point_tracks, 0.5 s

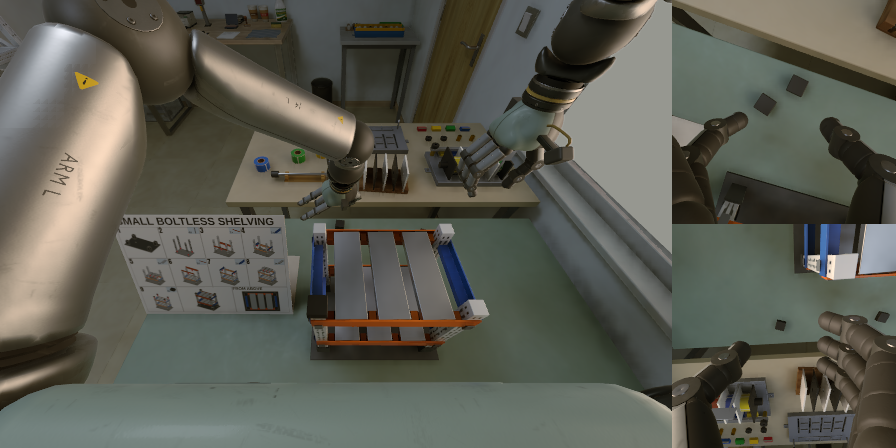R 297 -83 442, 0 62 78, -100 1 -1, 59, tips 0 -39 145, 23 38 147, 0 38 147, -23 38 146. L 0 -56 688, -9 28 96, 97 -20 15, 64, tips 0 42 145, 23 -103 129, 0 -40 147, -23 -103 129. Base. Head 0 52. Camera 1418, 0 -62 -79
0: (530.1, 119.9, 0.348)
1: (508.7, 180.2, 0.442)
2: (468.3, 180.6, 0.442)
3: (0.000, -0.039, 0.145)
4: (0.023, 0.038, 0.147)
5: (0.000, 0.038, 0.147)
6: (-0.023, 0.038, 0.146)
10: (339.3, 187.3, 0.574)
11: (348.4, 201.8, 0.695)
12: (321.4, 206.9, 0.682)
13: (0.000, 0.042, 0.145)
14: (0.023, -0.103, 0.129)
15: (0.000, -0.040, 0.147)
16: (-0.023, -0.103, 0.129)
base: (0.000, 0.000, 0.000)
head: (-0.001, 0.901)

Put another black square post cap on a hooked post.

0: (529.9, 120.0, 0.348)
1: (508.8, 180.3, 0.442)
2: (468.1, 180.7, 0.442)
6: (-0.023, 0.038, 0.147)
10: (336.7, 206.0, 0.674)
11: (350.5, 218.4, 0.787)
12: (326.1, 216.6, 0.793)
14: (0.023, -0.102, 0.129)
16: (-0.023, -0.102, 0.129)
